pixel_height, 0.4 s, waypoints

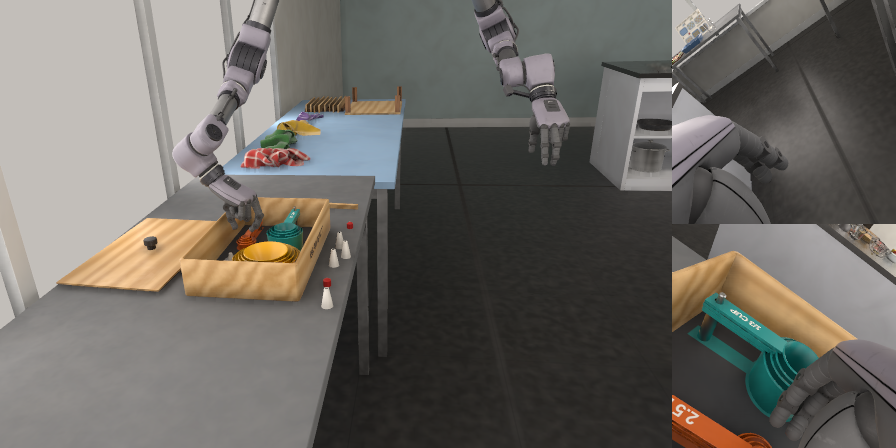R -251 502 1222, 0 100 4, 98 0 -18, 33, tips 15 21 124, 23 70 125, 5 69 125, -11 40 63, -27 38 56. L 508 362 1290, 0 100 0, -3 0 100, 96, tips 15 10 123, 26 -104 125, 5 -104 125, -11 -40 66, -27 -38 59. Base. Camera 573, -1 38 92, 100 4 0

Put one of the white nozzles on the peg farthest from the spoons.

R241201132500500500499t500502500i500501501m500502500r500500503l500500502 L539153210t500500500i500500500m500501500r500500500l500500500 B500500500
